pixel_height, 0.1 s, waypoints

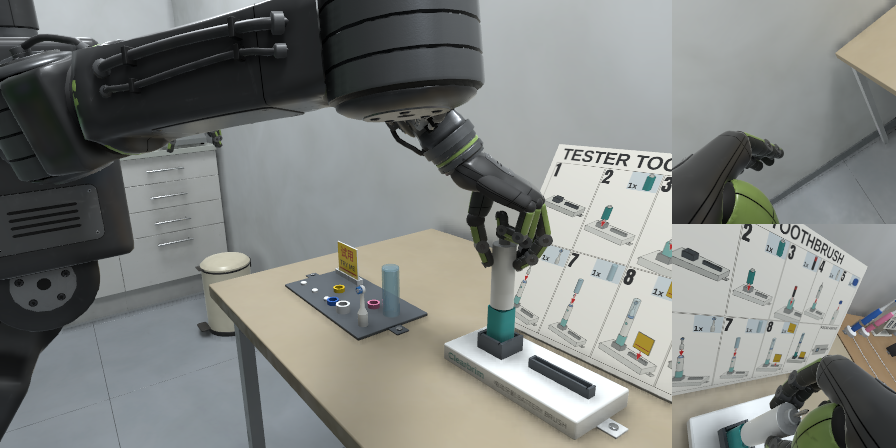R 202 222 578, 0 100 1, 97 0 -26, 21, tips 14 27 124, 25 63 126, 6 63 125, -10 41 60, -21 39 54. L -350 127 1187, 0 100 0, -85 0 -53, 96, tips 15 12 123, 21 -106 124, 4 -106 125, -13 -107 122, -28 -104 102. Base. Camera 379, -1 28 96, 100 5 0

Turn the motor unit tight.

R503256157499577501485t504517495i498490497m500494498r500501497l500500499 L194144252 B501501500
